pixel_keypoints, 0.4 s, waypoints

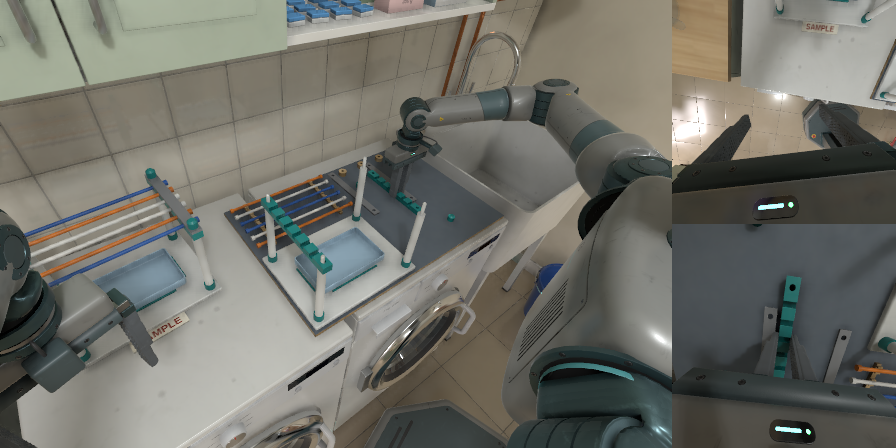R 189 -102 1134, -7 71 70, -80 38 -47, 21. L -285 209 433, -7 71 70, 57 -54 61, 128. Base. Camera 736, 7 -71 -70

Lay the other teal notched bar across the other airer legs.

R568394481564440480557445484 L211690501 B500500500
